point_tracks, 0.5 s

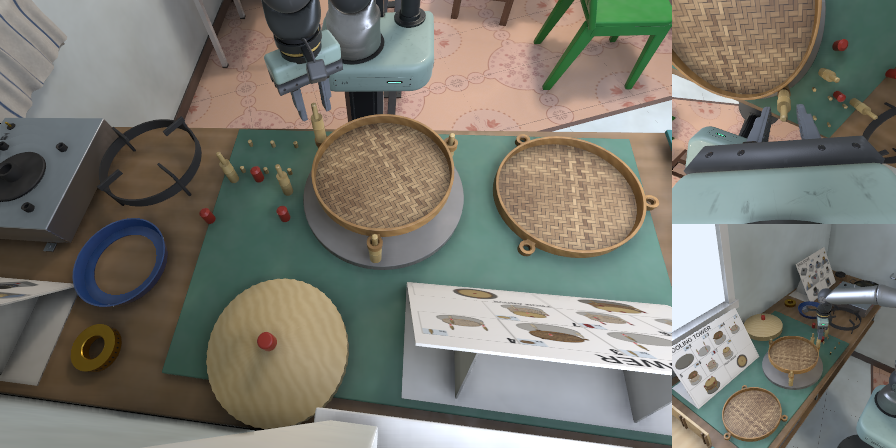R -39 -210 658, 11 46 88, -90 42 -10, 36. Camera 668, -11 -46 -88
0: (300.1, 48.4, 0.553)
1: (327.2, 100.8, 0.661)
2: (299.2, 112.9, 0.656)

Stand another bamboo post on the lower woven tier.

0: (247.0, 23.6, 0.514)
1: (285.8, 85.2, 0.621)
2: (255.6, 97.9, 0.615)
